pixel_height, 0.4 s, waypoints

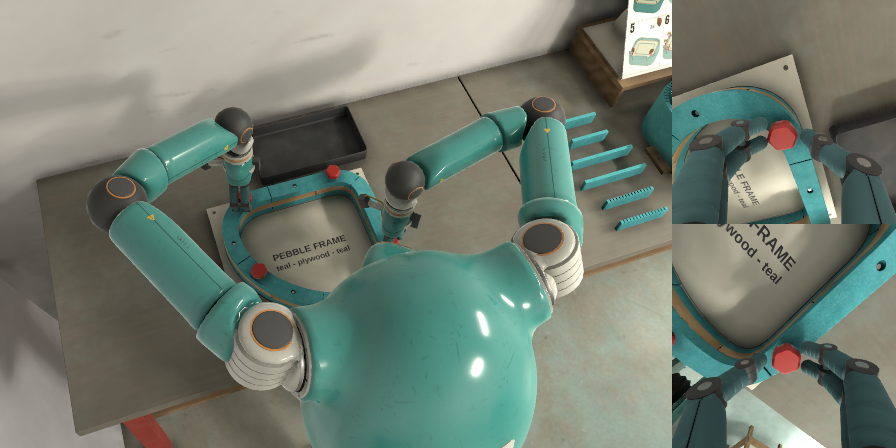R 165 1227 688, 0 100 0, 38 -1 93, 37, tips 0 -28 146, 12 26 147, -12 26 147. L -153 1227 803, 0 100 0, 3 0 100, 36, tips 0 27 145, 12 -26 147, -12 -26 147. Base. Camera 1325, 3 86 51, 100 -4 0

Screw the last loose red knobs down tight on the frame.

R390242099500392499501t500500500i500500500m500500500 L242194098500391500499t500499500i500499500m500501500 B500500500
